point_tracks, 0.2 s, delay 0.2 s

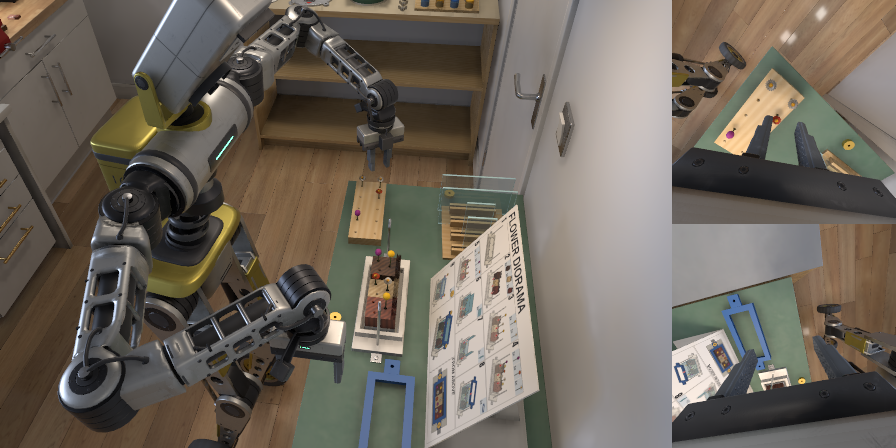R -40 243 935, 2 71 70, -99 -10 13, 78. L 114 -159 1493, 2 71 70, 93 -27 24, 32. Base. Camera 1065, -2 -71 -71
0: (306.4, 327.8, 0.851)
1: (339.8, 373.9, 0.929)
2: (281.8, 366.2, 0.941)
10: (379.7, 124.9, 1.409)
11: (387.1, 160.4, 1.499)
12: (369.1, 165.2, 1.487)
base: (0.000, 0.000, 0.000)

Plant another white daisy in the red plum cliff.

0: (306.7, 328.0, 0.851)
1: (340.0, 374.1, 0.929)
2: (282.0, 366.4, 0.941)
10: (380.5, 134.0, 1.448)
11: (387.7, 167.9, 1.539)
12: (370.2, 172.6, 1.527)
